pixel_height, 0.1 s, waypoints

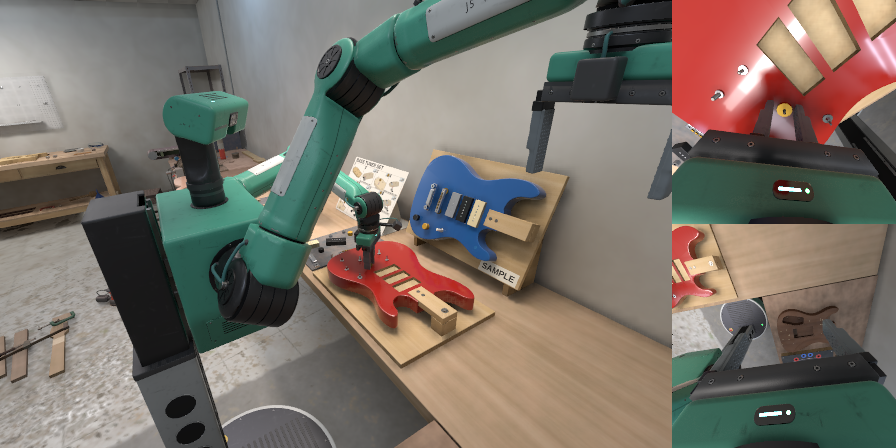R 271 113 346, 0 100 0, 49 0 -87, 110. L 76 573 932, 0 100 0, -41 0 -91, 30. Base. Camera 655, -3 41 91, 100 6 0

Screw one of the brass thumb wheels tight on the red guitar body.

R589171543500500500500 L368262082500410500500 B500500500
